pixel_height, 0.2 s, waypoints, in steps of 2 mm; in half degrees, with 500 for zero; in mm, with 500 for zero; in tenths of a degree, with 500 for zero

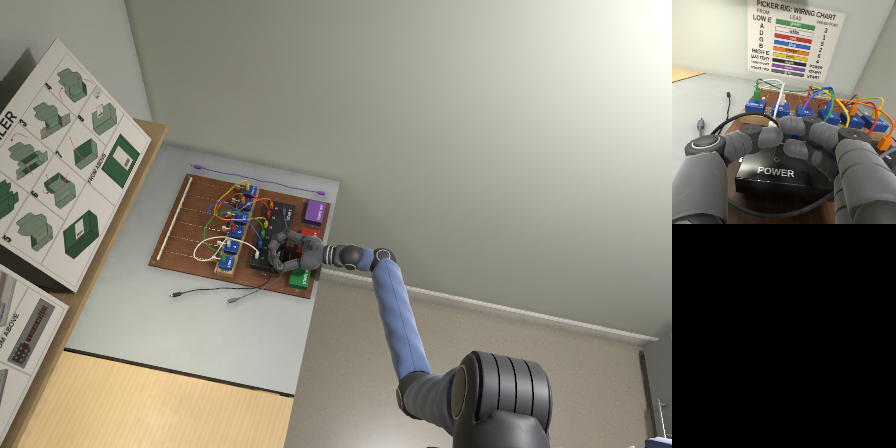R -31 1480 862, -96 21 17, 16 -9 98, 0, tips 0 -13 159, 15 3 160, -15 10 161. Base. Camera 1557, 10 83 55, 99 -12 0

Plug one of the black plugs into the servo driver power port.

R269248038500500500500t500510495i500493496m500491496
